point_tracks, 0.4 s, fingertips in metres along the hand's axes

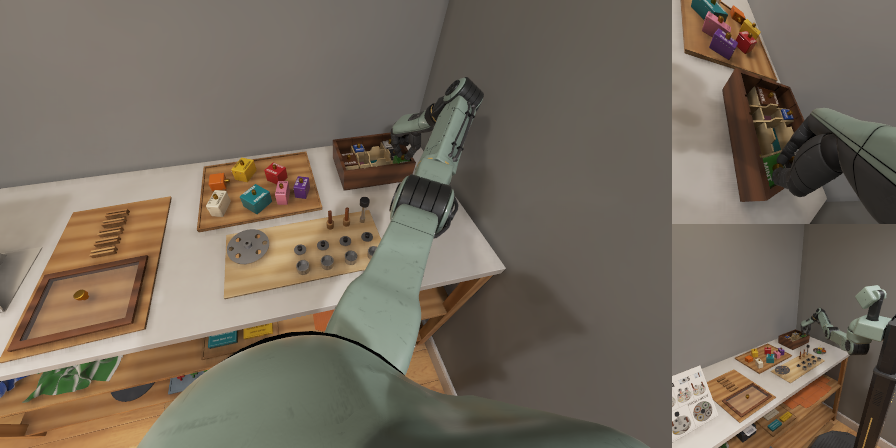R 225 -234 865, 11 50 86, -79 -47 38, 0, tips 19 41 148, 22 67 150, 8 52 79, -13 45 75. Base. Head -19 52. Camera 624, 0 -62 -78
0: (406.7, 122.9, 0.762)
1: (404.9, 154.0, 0.861)
2: (399.6, 151.8, 0.869)
3 thumb: (0.019, 0.041, 0.148)
4 index: (0.022, 0.067, 0.150)
5 middle: (0.008, 0.052, 0.079)
6 ring: (-0.013, 0.045, 0.075)
base: (0.000, 0.000, 0.000)
head: (-0.333, 0.899)

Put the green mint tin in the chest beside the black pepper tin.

0: (405.3, 127.8, 0.775)
1: (403.8, 157.8, 0.874)
2: (398.5, 155.6, 0.881)
3 thumb: (0.021, 0.058, 0.143)
4 index: (0.025, 0.050, 0.143)
5 middle: (0.008, 0.052, 0.080)
